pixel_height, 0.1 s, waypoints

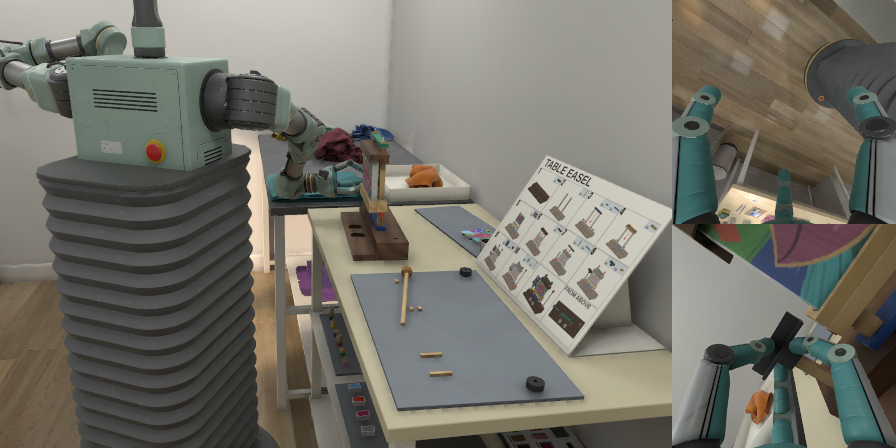R 98 439 1664, 99 -13 -9, 12 99 -3, 22, tips 0 -21 145, 16 6 144, -18 6 144. L -610 290 1609, 0 100 -1, 94 0 -33, 142, tips 0 82 146, 72 -41 146, -72 -41 146. Base. Camera 571, 1 33 94, 100 -2 0

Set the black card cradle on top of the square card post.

R364181122499501502485t500528483i469486476m533485475 L116127280500499500500t500500501i500500500m500500500 B500500500
